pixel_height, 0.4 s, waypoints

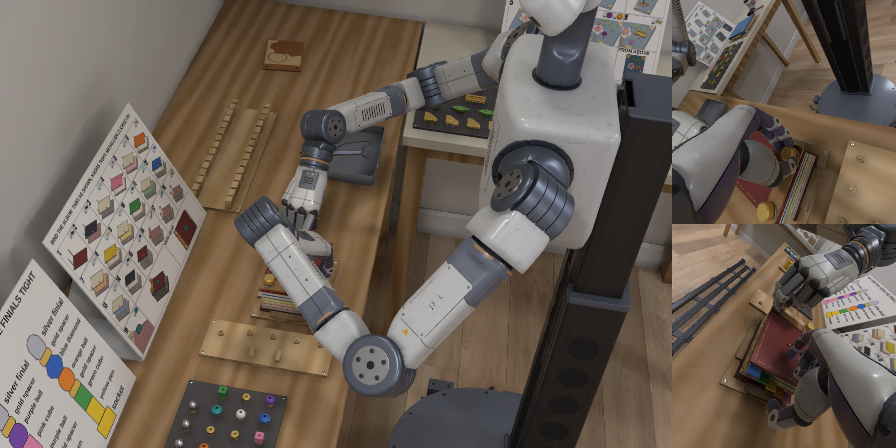R 16 1255 1383, -4 98 -17, -25 -18 -95, 41, tips 15 8 117, 15 86 118, 6 43 74, -10 40 66, -21 39 60. L 23 1236 1231, 0 100 0, -77 0 -64, 13, tips 18 -33 124, 24 -61 124, 6 -61 124, -10 -42 56, -22 -42 51. Base. Camera 1325, 4 66 75, 100 -6 0

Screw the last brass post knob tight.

R307236070500500500499t500500500i500500500m500500500r500500500l500500500 L310282090500451500510t499504500i500495500m500494500r501500500l501500501 B500500500
